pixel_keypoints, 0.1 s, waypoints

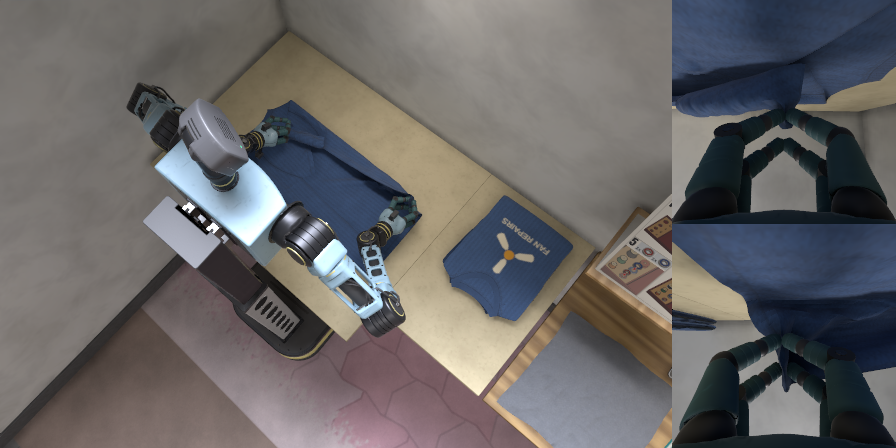R 237 -62 1731, 63 -57 53, -76 -59 28, 0, tips 18 -9 128, 19 5 127, -19 9 128, -19 -8 128. L -174 -339 1860, 60 -45 67, -76 -59 28, 0, tips 19 9 130, 19 -6 129, -19 -5 129, -19 5 129. Base. Camera 1700, -9 -33 -94

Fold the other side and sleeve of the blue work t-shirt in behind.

R550502499574474500569468500t500523486i500467474m500464472r500536472 L424372501t500488495i500516492m500517490r500484491 B499500500
